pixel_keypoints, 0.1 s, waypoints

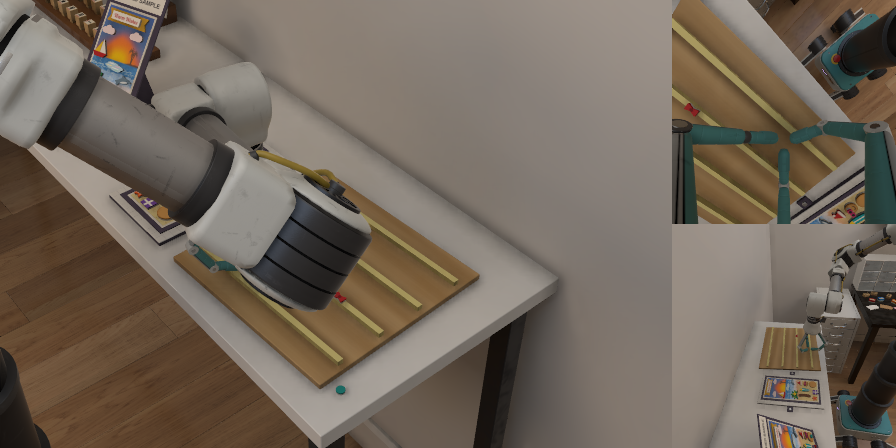R -119 71 1319, 1 75 66, -82 -37 43, 17, tips 0 -15 167, 13 8 167, -13 7 167. Base. Camera 925, 0 -76 -65

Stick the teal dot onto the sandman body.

R437526458452633461433618461t500500500i500500499m500500500 B500500500
